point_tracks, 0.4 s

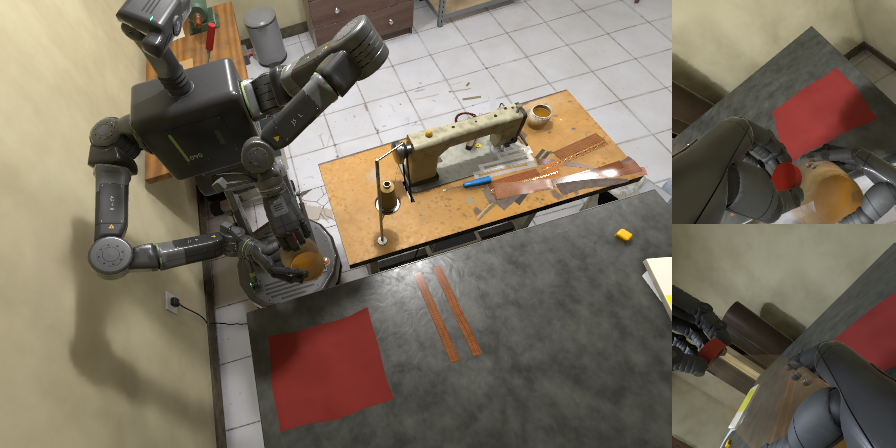R -97 82 982, 96 -25 -10, 16 83 -53, 91, tips 17 -8 124, 20 100 126, 4 96 126, -13 96 123, -28 102 103. L -116 34 898, 14 47 87, -34 -81 48, 25, tips 18 -30 125, 20 -71 125, 4 -70 126, -12 -64 122, -28 -65 109. Camera 1039, -14 -49 -86
0: (256.2, 264.4, 0.994)
1: (296.4, 236.1, 1.012)
2: (301.0, 272.6, 0.953)
3: (0.017, -0.008, 0.124)
4: (0.020, 0.100, 0.126)
5: (0.004, 0.096, 0.126)
6: (-0.013, 0.096, 0.123)
7: (-0.028, 0.102, 0.103)
10: (273.2, 212.6, 0.794)
11: (284.8, 229.2, 0.909)
12: (289.9, 244.5, 0.887)
13: (0.018, -0.030, 0.125)
14: (0.020, -0.071, 0.125)
15: (0.004, -0.070, 0.126)
16: (-0.012, -0.064, 0.122)
17: (-0.028, -0.065, 0.109)

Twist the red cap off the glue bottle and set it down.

0: (255.4, 264.3, 0.993)
1: (296.1, 238.4, 1.007)
2: (300.0, 269.8, 0.956)
3: (0.016, 0.036, 0.121)
4: (0.020, 0.073, 0.129)
5: (0.005, 0.078, 0.125)
6: (-0.012, 0.088, 0.124)
7: (-0.029, 0.102, 0.103)
10: (272.9, 215.0, 0.790)
11: (281.9, 237.9, 0.899)
12: (293.2, 240.5, 0.891)
13: (0.020, -0.049, 0.119)
14: (0.020, -0.062, 0.123)
15: (0.004, -0.063, 0.124)
17: (-0.028, -0.066, 0.109)
